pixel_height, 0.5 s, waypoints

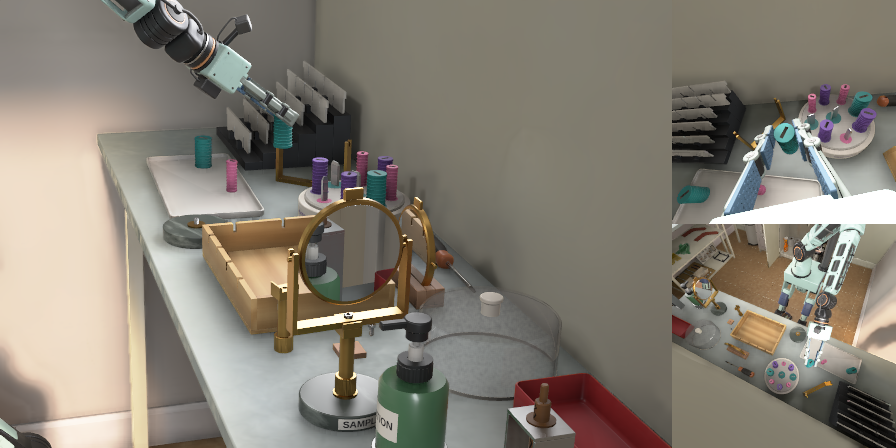R -81 504 1916, 68 61 41, 52 -1 -85, 32. Base. Camera 678, 1 35 94, 100 -3 0

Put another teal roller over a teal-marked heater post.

R351127167500556500490 B500500500
